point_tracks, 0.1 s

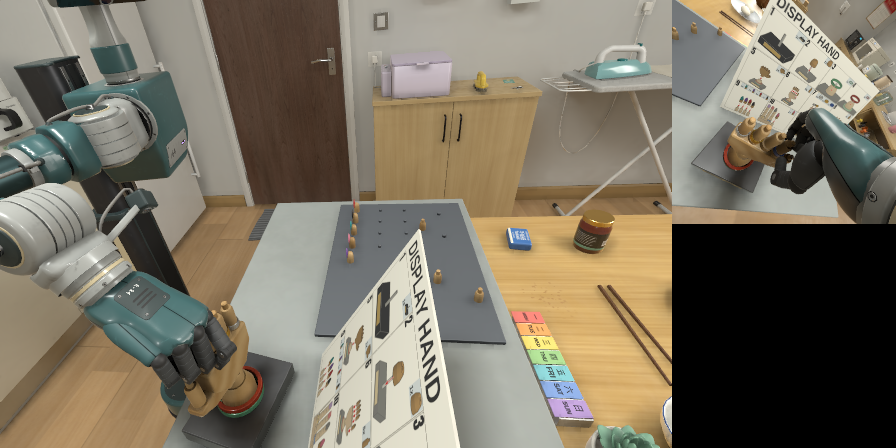R -166 168 413, 9 83 55, 95 10 -31, 15, tips 17 26 106, 17 68 108, 7 43 74, -10 42 64, -22 40 58. Base. Camera 513, -9 -83 -55
0: (161.7, 289.8, 0.347)
1: (186.3, 358.3, 0.418)
2: (210.0, 364.9, 0.407)
3: (0.017, 0.026, 0.106)
4: (0.017, 0.068, 0.108)
5: (0.007, 0.043, 0.074)
6: (-0.010, 0.042, 0.064)
7: (-0.022, 0.040, 0.058)
base: (0.000, 0.000, 0.000)

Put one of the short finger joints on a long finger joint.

0: (158.8, 283.6, 0.343)
1: (184.0, 354.0, 0.414)
2: (208.2, 360.6, 0.403)
6: (-0.010, 0.041, 0.065)
7: (-0.021, 0.040, 0.058)
